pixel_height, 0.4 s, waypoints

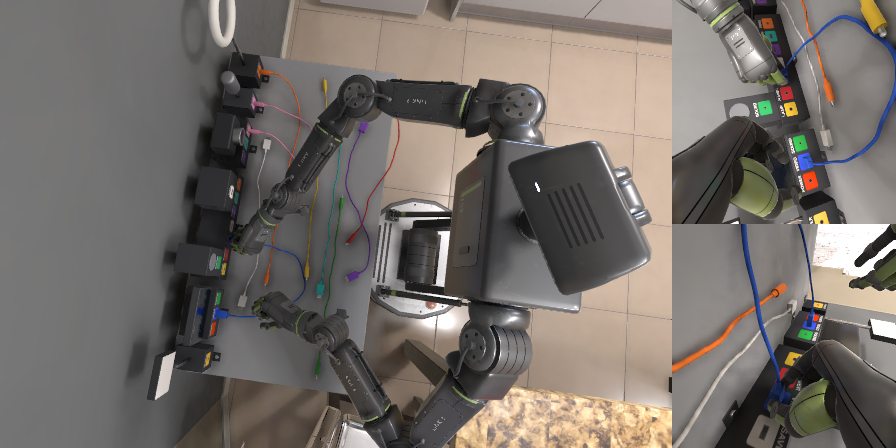R -272 1083 108, -81 58 6, -4 5 -100, 4, tips 19 35 123, 16 64 125, 7 45 62, -10 43 56, -22 42 51. L -186 1022 -94, -71 59 -38, 46 -2 -89, 16, tips 15 -25 124, 15 -69 125, 6 -44 74, -10 -40 66, -21 -39 60. Base. Camera 1131, 0 99 14, 100 -1 0

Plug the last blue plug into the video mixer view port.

R235240047493504500496t500526489i505470487m500500500r500500500l500500500 L259315108500500500499t501500500i500500500m500500500r500500499l500500500 B501500499
